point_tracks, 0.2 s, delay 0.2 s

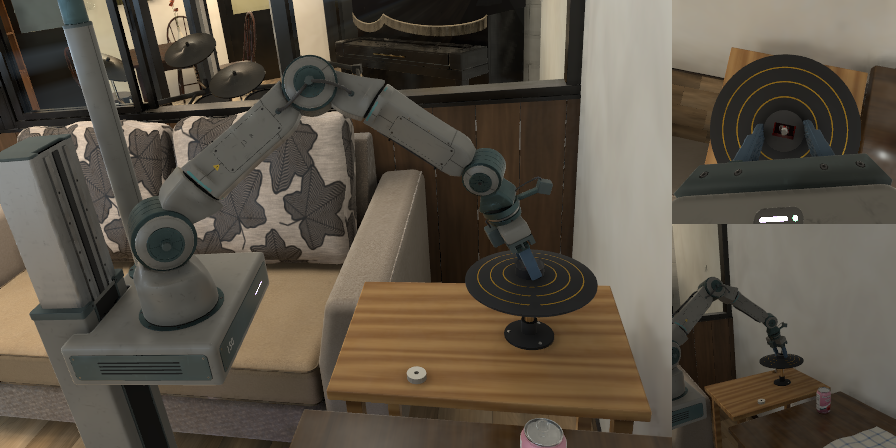R 380 80 1163, 49 78 38, 5 41 -91, 55. Base. Camera 1519, -12 -90 -42
0: (504.4, 215.6, 1.117)
1: (521.2, 254.9, 1.197)
2: (534.5, 273.0, 1.128)
base: (0.000, 0.000, 0.000)

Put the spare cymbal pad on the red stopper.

0: (504.0, 215.4, 1.117)
1: (519.3, 252.5, 1.206)
2: (535.9, 275.2, 1.120)
